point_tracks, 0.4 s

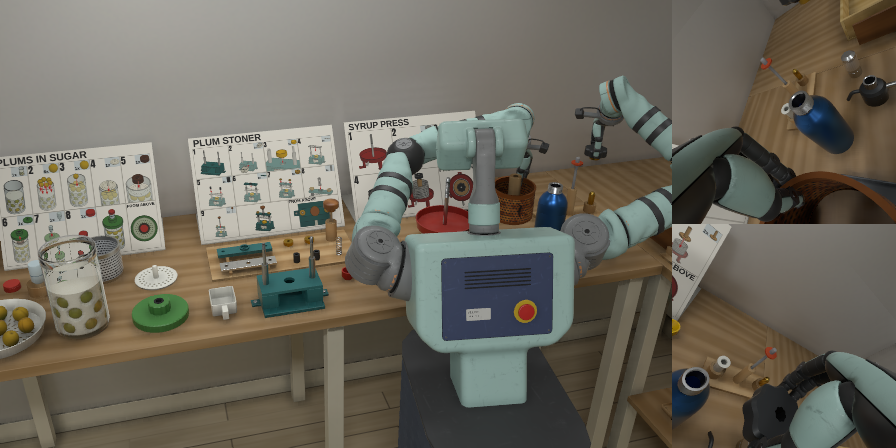R 669 -192 1812, 0 88 48, 26 -46 85, 46, tips 14 9 105, 18 68 105, 3 68 105. L 481 -108 1838, -7 93 36, -48 28 -83, 0, tips 12 -33 104, 18 -42 106, 1 -42 104. Base. Camera 1011, 0 -88 -48
0: (603.3, 103.5, 1.754)
1: (595.7, 153.1, 1.784)
2: (594.3, 143.6, 1.840)
3: (0.014, 0.009, 0.105)
4: (0.018, 0.068, 0.105)
5: (0.003, 0.068, 0.105)
10: (527.1, 136.7, 1.795)
11: (518.3, 182.4, 1.829)
12: (520.3, 180.6, 1.846)
13: (0.012, -0.033, 0.104)
14: (0.018, -0.042, 0.106)
15: (0.001, -0.042, 0.104)
base: (0.000, 0.000, 0.000)

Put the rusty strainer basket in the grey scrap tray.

0: (603.2, 103.4, 1.754)
1: (595.4, 151.9, 1.790)
2: (594.3, 144.5, 1.833)
3: (0.014, 0.031, 0.102)
4: (0.017, 0.053, 0.103)
5: (0.003, 0.061, 0.104)
10: (526.0, 165.9, 1.830)
11: (517.2, 210.3, 1.864)
12: (519.3, 208.4, 1.880)
13: (0.019, -0.063, 0.088)
14: (0.015, -0.022, 0.095)
15: (0.004, -0.035, 0.101)
